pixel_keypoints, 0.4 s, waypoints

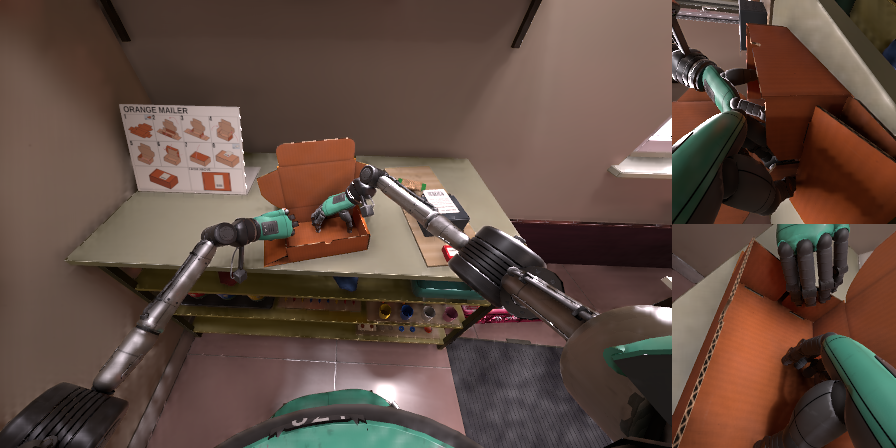R -7 16 718, -1 68 74, -100 -6 4, 88, tips 15 -3 124, 21 96 126, 3 102 124, -12 96 122, -27 96 107. L -152 15 684, -1 -5 100, -99 15 0, 1, tips 11 -37 123, 21 -53 125, 4 -54 125, -13 -53 123, -27 -51 109. Base. Head -7 44. Camera 549, 1 -69 -73

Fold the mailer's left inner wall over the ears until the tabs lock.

R498471520512512516484510517t500508501i500496501m500493501r500500500l500501499 L439506487443503489453501490t500503500i500498500m500497500r500497500l500497500 B500500500
